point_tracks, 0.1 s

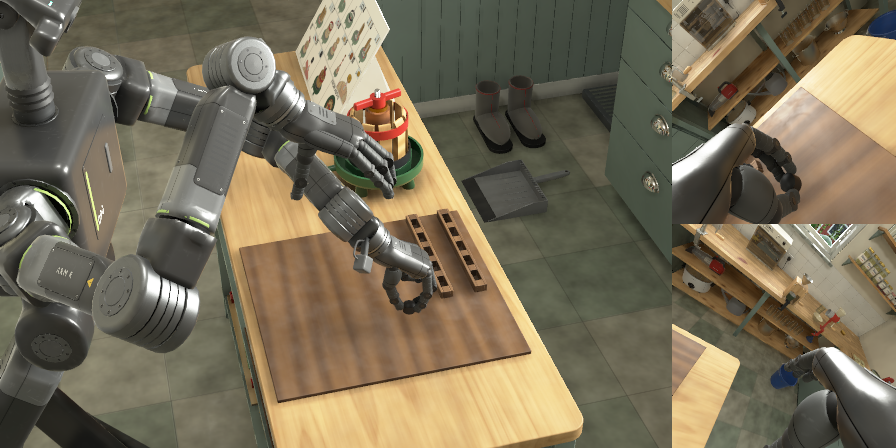R 7 -49 1430, 11 82 57, 99 -12 -2, 96, tips 15 -12 123, 21 106 124, 4 106 125, -13 107 122, -28 104 102. L 129 139 1912, 4 79 61, -100 7 -3, 14, tips 15 -31 124, 24 -60 125, 6 -60 125, -10 -40 59, -21 -40 54. Base. Camera 1357, -4 -79 -62
0: (330.1, 105.6, 1.362)
1: (296.6, 190.8, 1.432)
2: (384.0, 180.2, 1.429)
3: (0.015, -0.012, 0.123)
4: (0.021, 0.106, 0.124)
5: (0.004, 0.106, 0.125)
6: (-0.013, 0.107, 0.122)
7: (-0.028, 0.104, 0.102)
10: (408.4, 249.2, 1.839)
11: (398.6, 302.8, 1.912)
12: (418.0, 301.3, 1.913)
13: (0.015, -0.031, 0.124)
14: (0.024, -0.060, 0.125)
15: (0.006, -0.060, 0.125)
16: (-0.010, -0.040, 0.059)
17: (-0.021, -0.040, 0.054)
base: (0.000, 0.000, 0.000)

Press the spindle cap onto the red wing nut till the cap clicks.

0: (330.2, 105.7, 1.362)
1: (296.7, 190.8, 1.432)
2: (384.1, 180.3, 1.429)
10: (408.6, 248.5, 1.838)
11: (402.7, 301.8, 1.911)
12: (414.1, 300.9, 1.912)
13: (0.016, -0.046, 0.120)
14: (0.022, -0.052, 0.123)
15: (0.006, -0.053, 0.122)
16: (-0.010, -0.041, 0.057)
17: (-0.021, -0.041, 0.052)
